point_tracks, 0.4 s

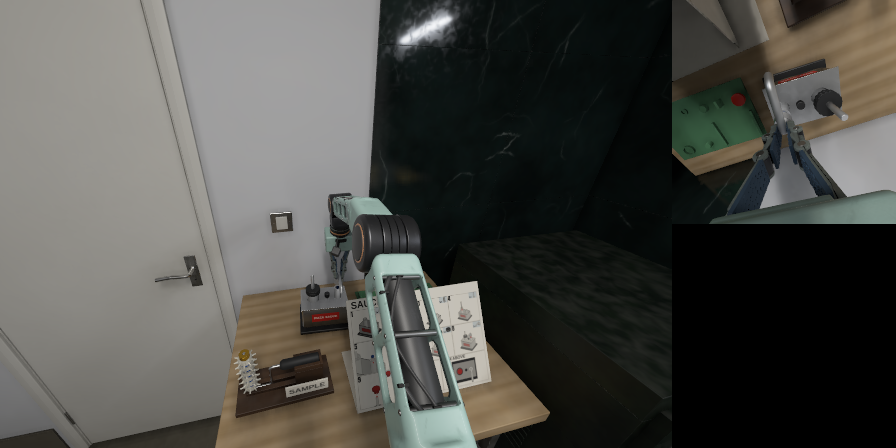R 10 171 893, -1 82 58, -99 6 -10, 12. Base. Camera 755, 0 -90 -43
0: (338.4, 245.2, 0.824)
1: (342.1, 270.4, 0.894)
2: (333.3, 271.1, 0.891)
base: (0.000, 0.000, 0.000)

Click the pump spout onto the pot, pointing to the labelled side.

0: (337.6, 245.1, 0.824)
1: (339.3, 270.5, 0.894)
2: (333.7, 271.0, 0.892)
